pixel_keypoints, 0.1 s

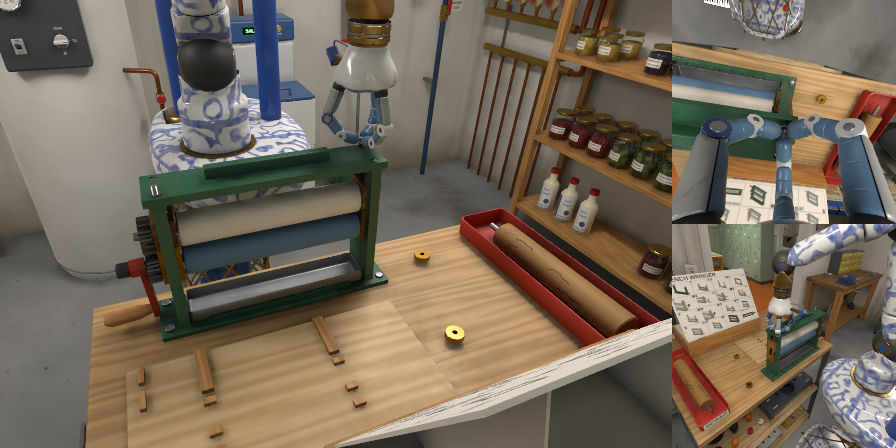R 40 -127 704, -3 84 54, 100 0 5, 10, tips 0 -13 131, 11 6 132, -11 7 132. Base. Camera 519, 2 -84 -54

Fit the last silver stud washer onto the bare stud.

R530267503518384503531384503t500502500i496497497m504497497 B500500500
